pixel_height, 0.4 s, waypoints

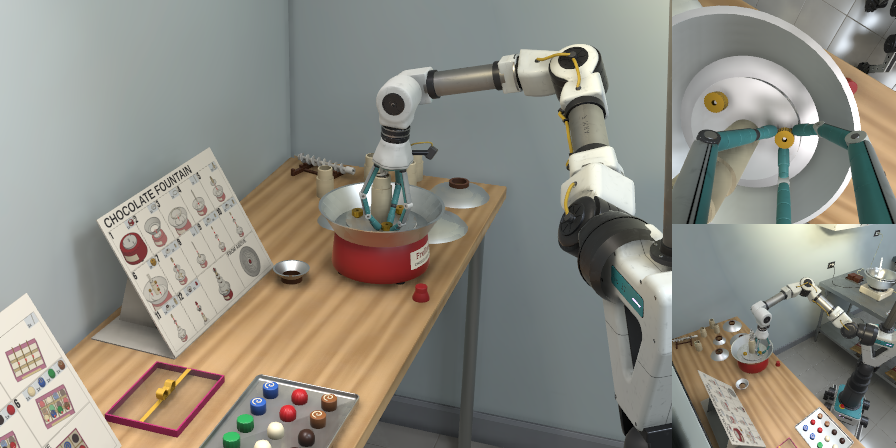R 111 954 2082, -6 100 6, -37 4 -93, 23, tips 0 -17 199, 16 10 199, -16 9 200. Base. Camera 1078, 0 42 91, 100 0 0

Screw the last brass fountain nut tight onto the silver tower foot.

R386224124500504500482t500510496i487492495m515492494
